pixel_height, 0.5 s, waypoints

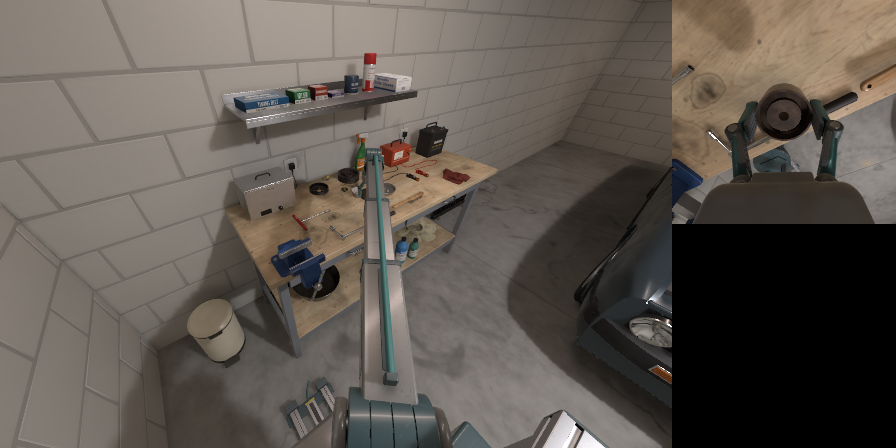R 162 655 1064, -2 98 20, 99 -1 13, 64. Base. Camera 791, 0 63 78, 100 0 0

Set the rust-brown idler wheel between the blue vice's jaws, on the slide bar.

R360192174501500501484
